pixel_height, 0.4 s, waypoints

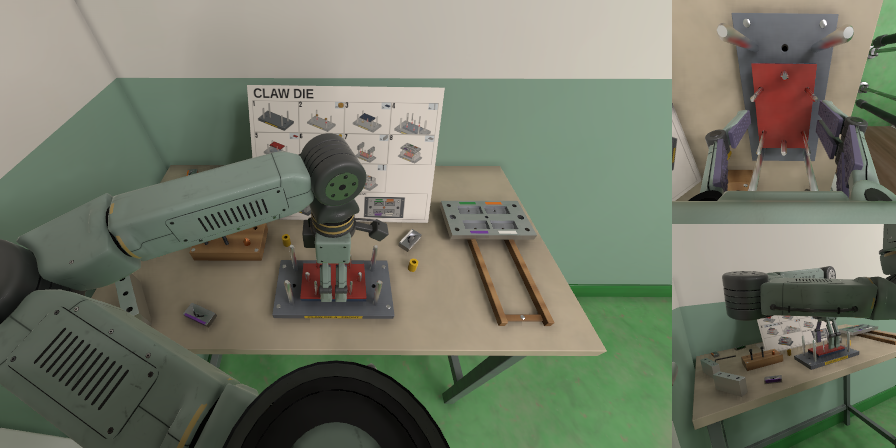R -4 480 294, 0 100 0, 0 0 -100, 84. Base. Head 0 49. Camera 545, 0 76 66, 100 0 0

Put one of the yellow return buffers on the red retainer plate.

R343255113500501500455 B499500500
